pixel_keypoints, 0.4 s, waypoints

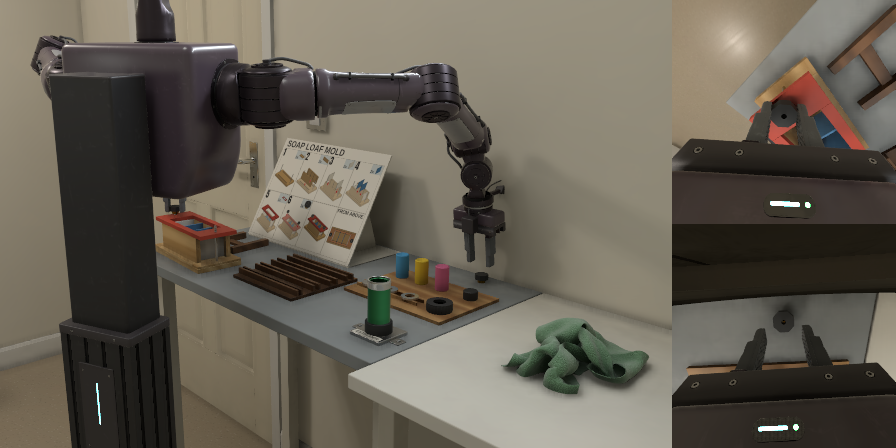R 333 80 1704, 10 93 34, 69 18 -70, 43. L -427 -44 1964, 0 97 25, 99 3 -12, 29. Base. Camera 570, 0 -97 -25

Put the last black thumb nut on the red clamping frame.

R642503511632571510655580509 L337408500343475501336474499 B500500500
